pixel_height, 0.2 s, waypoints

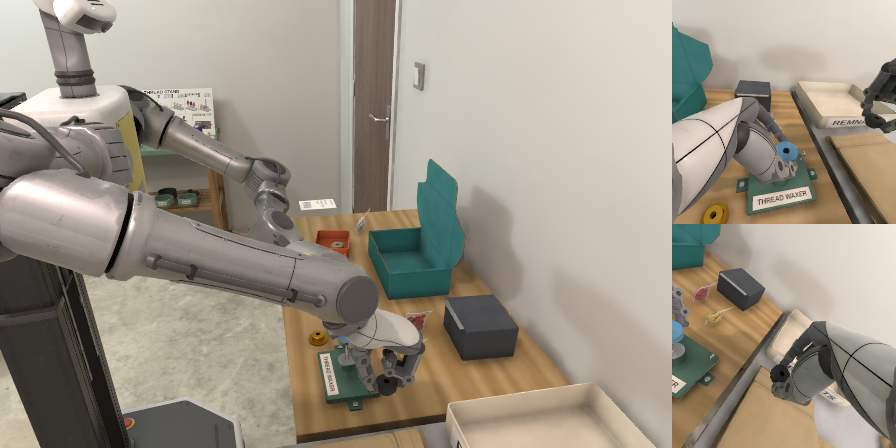R 70 485 497, 0 100 1, 98 0 21, 14, tips 15 30 134, 17 72 135, 7 49 68, -11 46 60. L 16 525 671, 17 75 -64, -97 0 -26, 19, tips 15 -26 134, 16 -74 135, 7 -48 68, -11 -46 60. Base. Camera 636, 0 42 91, 100 1 0

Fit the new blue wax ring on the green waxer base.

R385380152499499500486t499513496i501486496m500499501r500499501 L346340081500500500485t500488498i502511497m500500500r500501501 B500500500
